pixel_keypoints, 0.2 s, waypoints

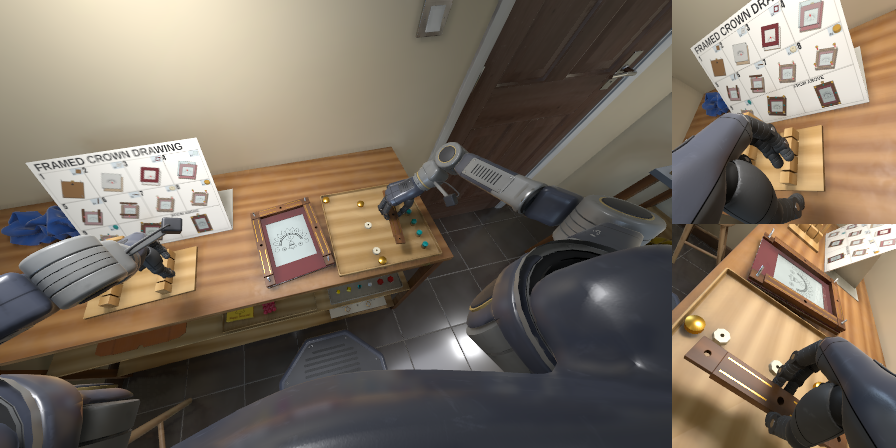R 186 -32 729, 0 54 84, -100 8 -5, 23, tips 15 28 125, 24 66 125, 6 66 126, -10 42 57, -22 41 51. L -378 90 496, 0 54 84, 68 62 -39, 35, tips 15 -22 124, 24 -71 125, 7 -72 125, -10 -40 66, -21 -39 60. Base. Head -13 57. Camera 1467, 0 -54 -84

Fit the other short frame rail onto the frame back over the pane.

R554453472551490474541490478t501517495i499491498m500491497r500501499l501499500 L285520501334574497324546503t500500500i500500500m500499500l500500499 B500500500 E500500
